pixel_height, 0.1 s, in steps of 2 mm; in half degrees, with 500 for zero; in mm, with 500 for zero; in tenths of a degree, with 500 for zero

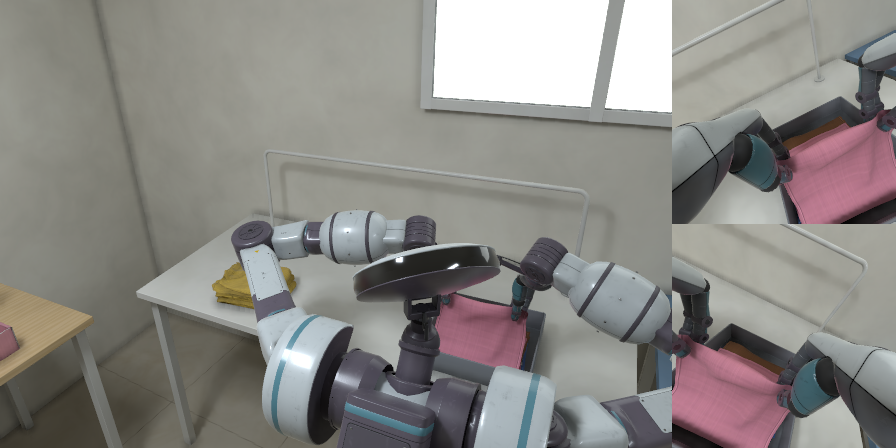R 441 840 1123, -18 98 0, 46 9 88, 0, tips 20 50 152, 30 66 155, 6 66 153. L 275 839 1208, 9 98 -16, -46 -10 -88, 0, tips 22 -49 153, 30 -67 155, 5 -61 154. Base. Camera 1816, -2 44 90, 100 4 0

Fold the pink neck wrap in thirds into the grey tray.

R515312483499500500500t503509497i500493498m500500500 L447297483499500500500t500495498i499503499m501501500 B500500500
